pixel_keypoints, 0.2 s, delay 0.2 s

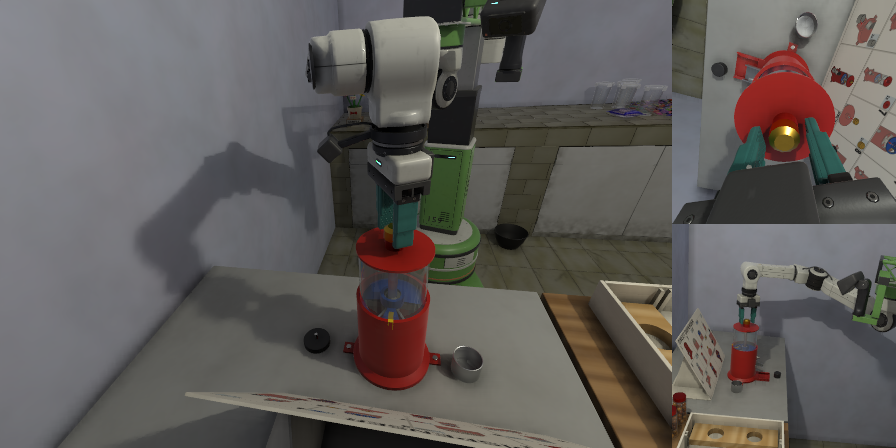R 87 8 449, 7 85 52, 26 48 -84, 46. Base. Camera 536, -7 -86 -51

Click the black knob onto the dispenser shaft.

R580339509557449513587480493 B500500500
